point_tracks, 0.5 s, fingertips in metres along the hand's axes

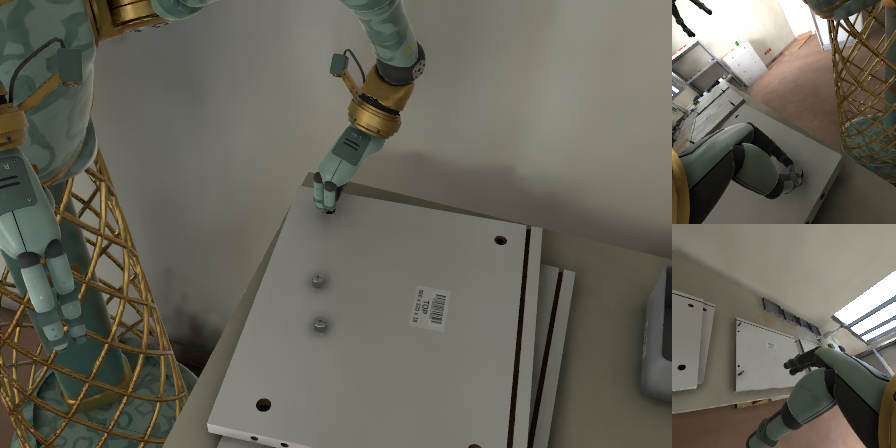R -217 48 602, -2 68 73, 45 66 -61, 81, tips 13 -10 103, 18 89 104, 3 90 105. L -8 -30 988, -12 58 81, 52 -66 55, 4, tips 13 -26 104, 13 -49 105, 6 -37 55. Camera 754, 2 -69 -73
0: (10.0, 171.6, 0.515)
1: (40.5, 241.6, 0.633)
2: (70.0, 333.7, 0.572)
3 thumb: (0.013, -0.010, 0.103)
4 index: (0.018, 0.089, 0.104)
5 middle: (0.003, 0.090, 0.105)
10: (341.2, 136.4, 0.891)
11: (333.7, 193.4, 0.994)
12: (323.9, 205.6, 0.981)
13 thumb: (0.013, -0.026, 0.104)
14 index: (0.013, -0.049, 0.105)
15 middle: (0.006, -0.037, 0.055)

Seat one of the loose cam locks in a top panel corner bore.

0: (9.8, 171.8, 0.515)
1: (40.3, 241.7, 0.633)
2: (69.8, 333.8, 0.572)
10: (342.1, 141.0, 0.893)
11: (333.9, 198.4, 0.995)
12: (325.7, 208.5, 0.985)
13 thumb: (0.014, -0.033, 0.102)
14 index: (0.014, -0.042, 0.103)
